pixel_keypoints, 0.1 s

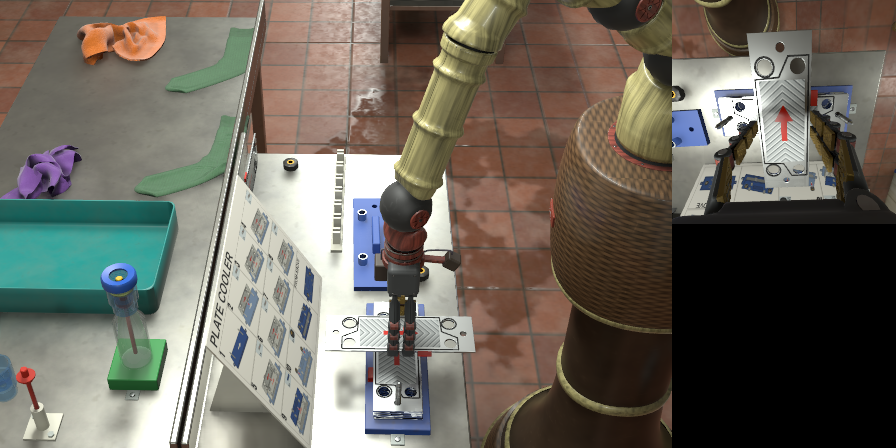R 112 182 1636, 1 76 65, -3 65 -76, 83. Base. Camera 2160, -1 -76 -65

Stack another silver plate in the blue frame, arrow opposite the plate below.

R565573495573620491552673500 B500500500
